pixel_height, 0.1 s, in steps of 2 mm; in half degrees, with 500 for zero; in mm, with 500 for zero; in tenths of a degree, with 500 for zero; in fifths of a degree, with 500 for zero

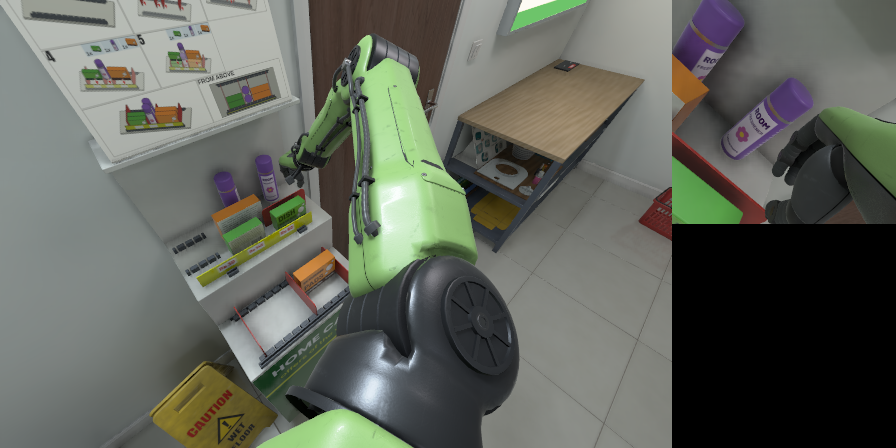R -127 549 675, 5 97 24, -69 -14 71, 24, tips 15 28 124, 23 66 126, 6 66 126, -10 40 66. Base. Head -62 48. Camera 1648, 0 74 67, 100 0 0

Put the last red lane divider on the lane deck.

R297179549501501500501t500499500i500500500m500500500r500500500 E501500
